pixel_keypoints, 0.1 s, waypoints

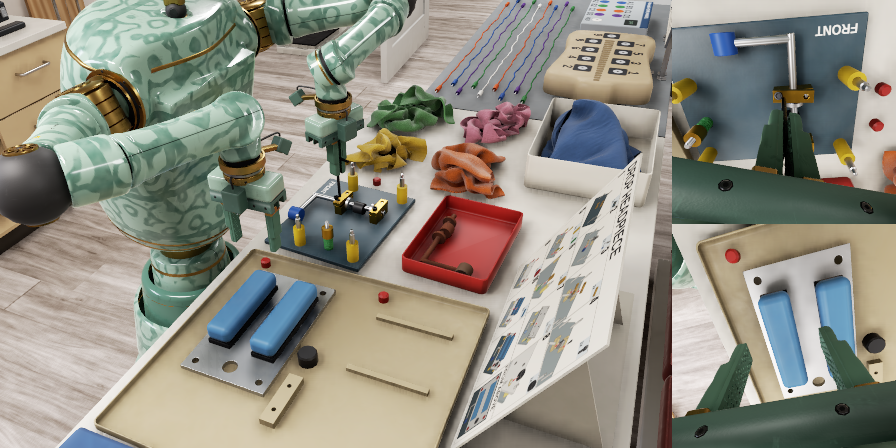R -131 22 1024, 6 82 57, 90 21 -39, 64. L 3 -112 1247, 5 81 58, 73 -43 53, 4. Base. Camera 737, -6 -82 -57

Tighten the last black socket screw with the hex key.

R407424500 L497332500502411500499418499 B500500500
